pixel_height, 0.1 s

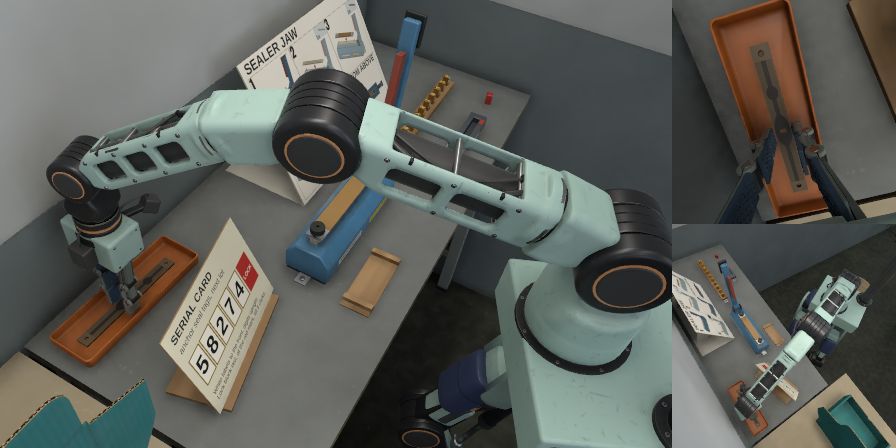R -287 815 584, 0 100 1, 87 1 -50, 26. Base. Camera 841, 6 72 69, 100 -8 0

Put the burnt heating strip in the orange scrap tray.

R121295027500500500505 B500500500
